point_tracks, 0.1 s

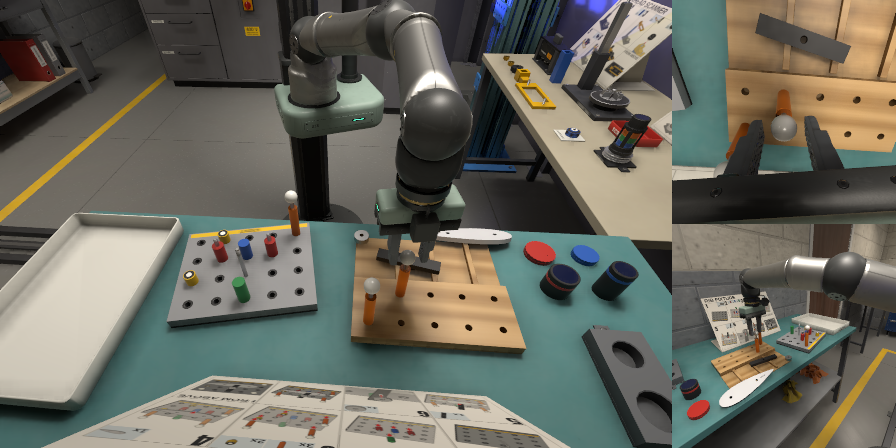R 115 49 525, 2 71 70, 100 -8 5, 38. Base. Camera 538, -1 -71 -70
0: (419.3, 195.5, 0.441)
1: (389.2, 255.2, 0.524)
2: (425.4, 252.3, 0.527)
base: (0.000, 0.000, 0.000)

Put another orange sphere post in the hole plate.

0: (418.3, 200.0, 0.447)
1: (388.7, 258.4, 0.530)
2: (424.5, 255.5, 0.532)
